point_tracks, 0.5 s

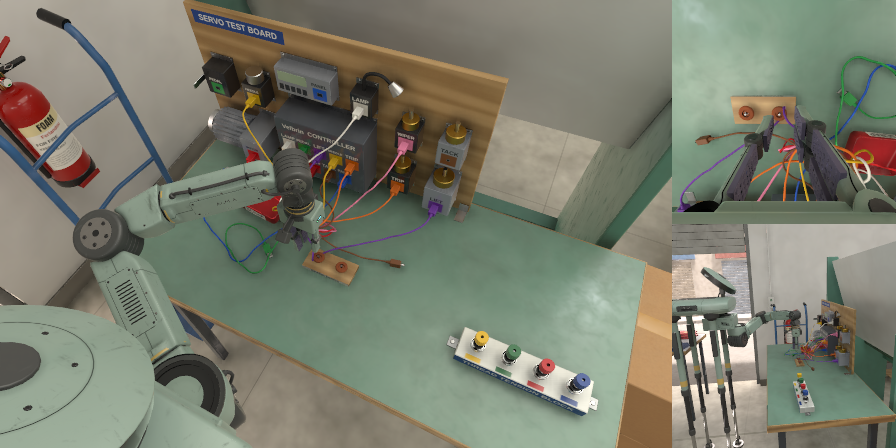R -65 42 1060, 7 56 82, -89 -34 31, 26. Base. Camera 1008, -6 -56 -83
0: (300.3, 211.0, 0.961)
1: (315.8, 245.0, 1.053)
2: (298.4, 237.9, 1.067)
base: (0.000, 0.000, 0.000)

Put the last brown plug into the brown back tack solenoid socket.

0: (299.1, 212.2, 0.967)
1: (314.5, 245.6, 1.059)
2: (296.9, 239.1, 1.072)
